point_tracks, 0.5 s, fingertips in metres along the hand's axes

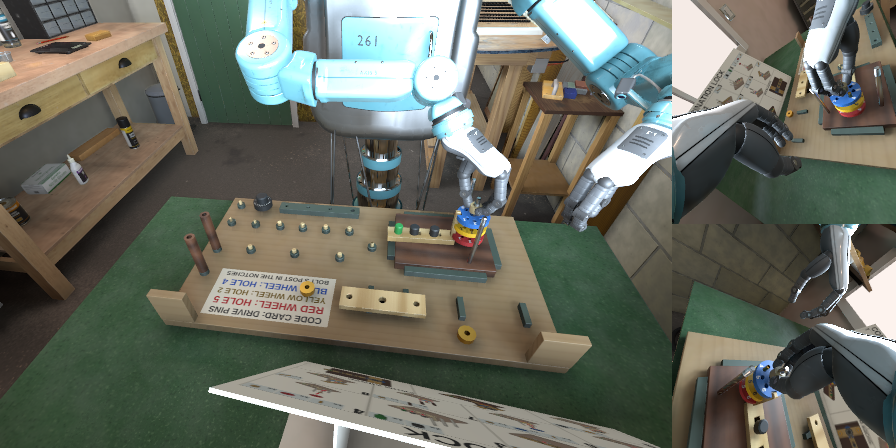R 250 -35 597, 7 79 61, 66 42 -62, 10, tips 15 33 124, 24 58 125, 6 58 124. L 373 -14 504, 3 74 67, 85 -37 37, 28, tips 15 -25 125, 24 -68 126, 6 -68 125. Base. Camera 1306, -3 -75 -66
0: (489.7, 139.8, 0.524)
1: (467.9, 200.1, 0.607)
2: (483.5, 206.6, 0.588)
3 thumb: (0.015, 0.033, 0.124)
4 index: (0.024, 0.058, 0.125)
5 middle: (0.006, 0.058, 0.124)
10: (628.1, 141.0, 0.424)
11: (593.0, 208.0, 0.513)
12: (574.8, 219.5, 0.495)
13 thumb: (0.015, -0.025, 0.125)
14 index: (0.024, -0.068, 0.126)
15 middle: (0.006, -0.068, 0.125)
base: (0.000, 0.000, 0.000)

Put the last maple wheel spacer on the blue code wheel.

0: (488.2, 144.4, 0.529)
1: (469.4, 204.7, 0.609)
2: (479.6, 209.0, 0.596)
3 thumb: (0.016, 0.047, 0.120)
4 index: (0.022, 0.049, 0.122)
5 middle: (0.006, 0.052, 0.121)
10: (628.0, 140.9, 0.424)
11: (592.9, 208.0, 0.512)
12: (574.7, 219.4, 0.495)
